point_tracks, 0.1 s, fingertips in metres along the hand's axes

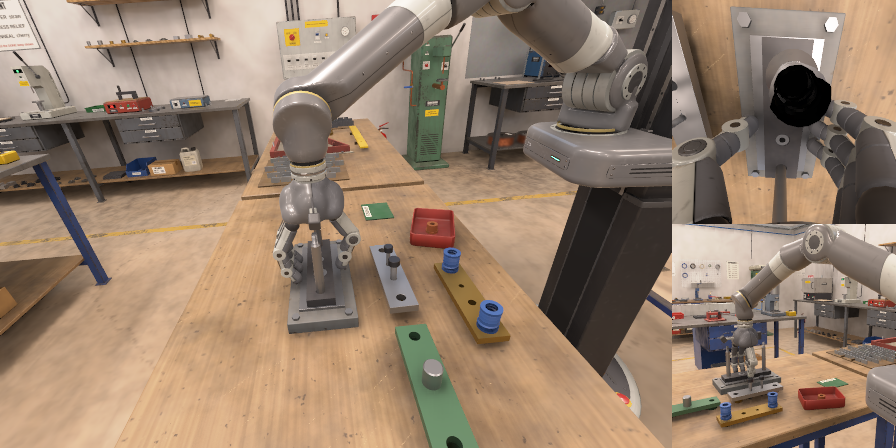R -34 74 605, 6 87 48, -100 9 -3, 63, tips 0 -44 176, 30 43 178, 0 42 178, -30 43 178. Camera 1261, -7 -87 -48
0: (311.7, 205.5, 0.548)
1: (338.9, 258.5, 0.606)
2: (296.8, 262.3, 0.604)
3 thumb: (0.000, -0.044, 0.176)
4 index: (0.030, 0.043, 0.178)
5 middle: (0.000, 0.042, 0.178)
6 ring: (-0.030, 0.043, 0.178)

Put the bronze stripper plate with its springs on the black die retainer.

0: (310.4, 189.6, 0.532)
1: (338.6, 245.6, 0.591)
2: (294.8, 249.5, 0.589)
3 thumb: (0.000, -0.045, 0.176)
5 middle: (0.000, 0.043, 0.178)
